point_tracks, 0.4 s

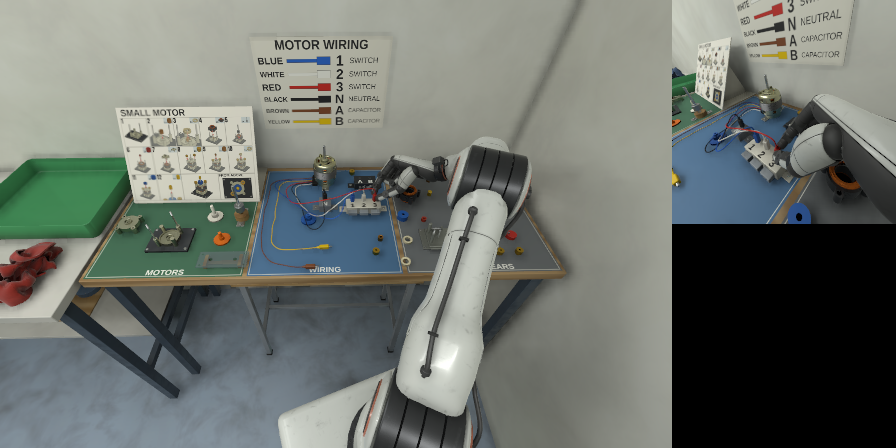R 137 -98 1001, -66 65 39, -41 -74 54, 0, tips 22 53 176, 23 79 178, 9 64 89, -14 61 80, -31 60 72. Base. Camera 717, 0 -69 -73
0: (405.2, 165.6, 0.954)
1: (379.0, 194.6, 0.996)
2: (376.0, 190.3, 1.007)
3: (0.022, 0.053, 0.176)
4: (0.023, 0.079, 0.178)
5: (0.009, 0.064, 0.089)
6: (-0.014, 0.061, 0.080)
7: (-0.031, 0.060, 0.072)
base: (0.000, 0.000, 0.000)

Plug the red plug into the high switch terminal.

0: (404.7, 165.1, 0.954)
1: (378.7, 194.4, 0.995)
2: (375.7, 190.2, 1.006)
3: (0.025, 0.087, 0.161)
4: (0.030, 0.044, 0.161)
5: (0.009, 0.064, 0.090)
6: (-0.014, 0.061, 0.079)
7: (-0.031, 0.060, 0.073)
